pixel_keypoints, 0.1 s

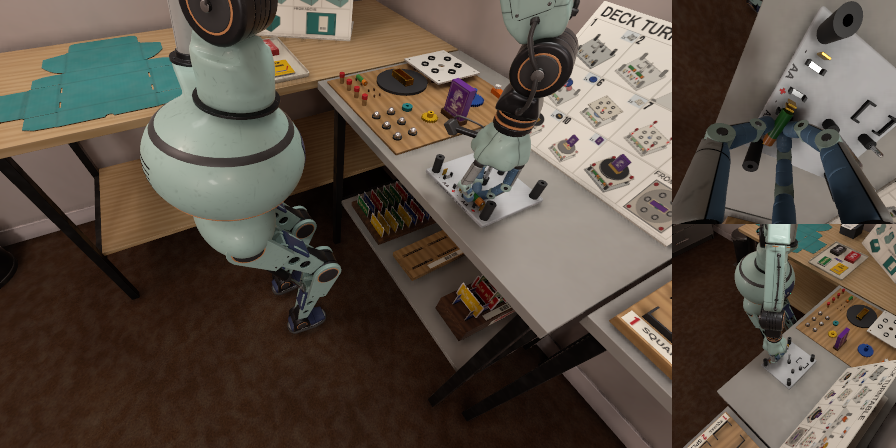R 280 -63 636, -1 63 78, 89 -34 29, 7, tips 0 -21 146, 6 4 146, -6 4 146. Base. Camera 1278, 2 -64 -77

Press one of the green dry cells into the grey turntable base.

R663381510635457510643453507t500512495i485491490m515491490 B500500500
